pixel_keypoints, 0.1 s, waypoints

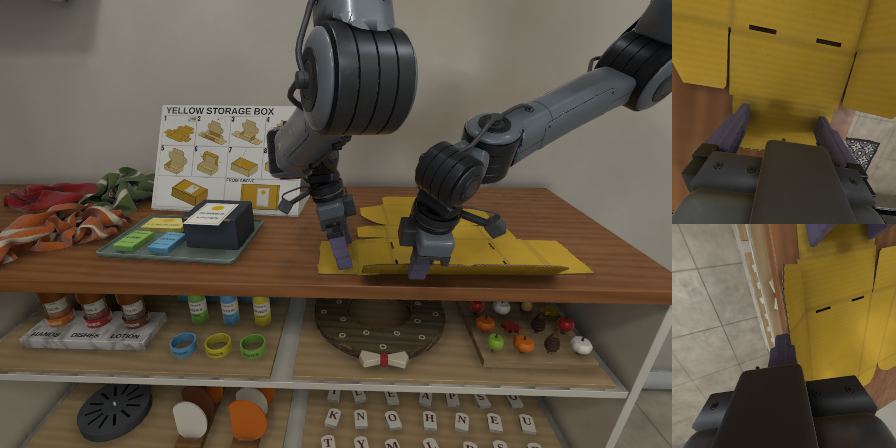R 141 81 629, -4 71 71, 2 -71 71, 0. L 18 55 763, 26 88 39, -3 41 -91, 93. Base. Camera 383, -1 -91 -41

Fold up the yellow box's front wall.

R592468531578549528576533532 L493470509507568504508528511 B500500500
